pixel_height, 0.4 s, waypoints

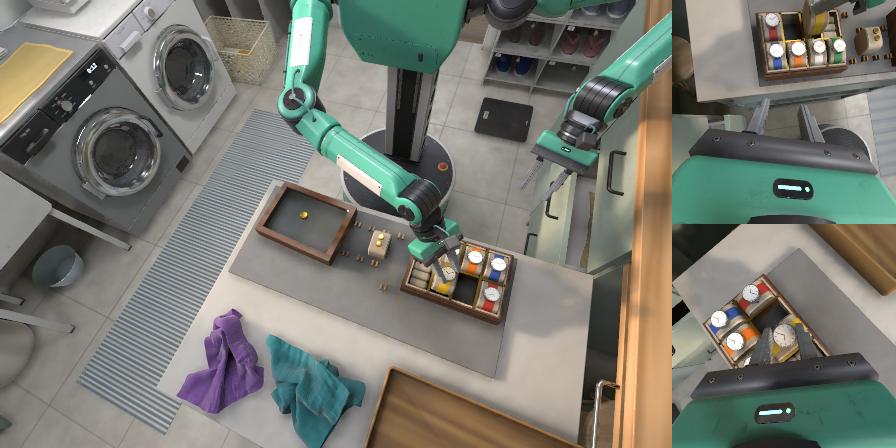R 177 758 231, 37 79 -50, -80 -1 -60, 34. L 385 687 400, -36 82 -45, -78 0 63, 43. Camera 884, -10 89 44, 99 12 0

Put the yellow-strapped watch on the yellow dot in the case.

R447273115500500500494 L535188197
